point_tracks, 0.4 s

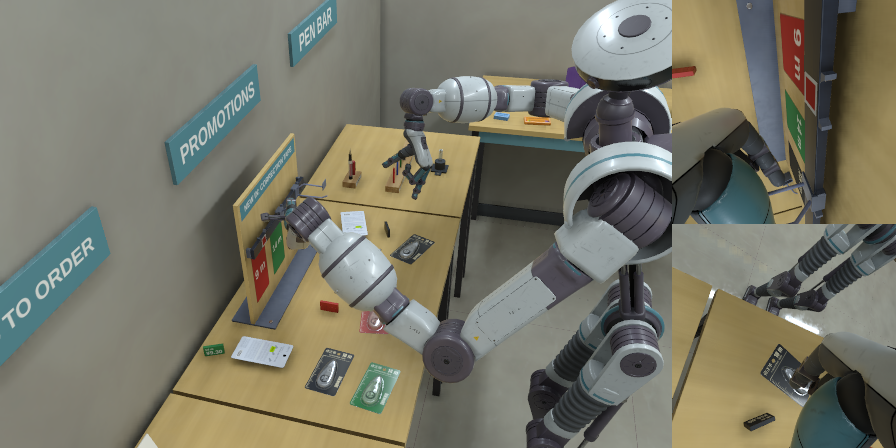R 209 -143 1993, -54 67 51, 62 72 -31, 85, tips 21 -14 152, 21 128 153, 8 54 93. L -121 -25 1705, -18 -52 83, -4 -84 -53, 33, tips 21 -21 153, 21 -94 154, 9 -54 93. Base. Camera 1183, -4 -83 -56
0: (423.4, 150.7, 1.932)
1: (390.0, 166.9, 2.010)
2: (411.3, 189.9, 1.977)
3: (0.021, -0.014, 0.152)
4: (0.021, 0.128, 0.153)
5: (0.008, 0.054, 0.093)
10: (296.5, 237.6, 1.605)
11: (290.0, 205.6, 1.691)
12: (291.5, 222.1, 1.719)
13: (0.021, -0.021, 0.153)
14: (0.021, -0.094, 0.154)
15: (0.009, -0.054, 0.093)
base: (0.000, 0.000, 0.000)

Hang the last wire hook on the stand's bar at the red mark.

0: (427.1, 142.9, 1.929)
1: (392.9, 160.8, 1.994)
2: (409.1, 180.7, 1.950)
3: (0.021, -0.003, 0.153)
4: (0.021, 0.122, 0.154)
10: (299.8, 243.3, 1.580)
11: (293.2, 209.5, 1.665)
12: (294.8, 228.4, 1.697)
13: (0.021, -0.016, 0.153)
14: (0.021, -0.099, 0.154)
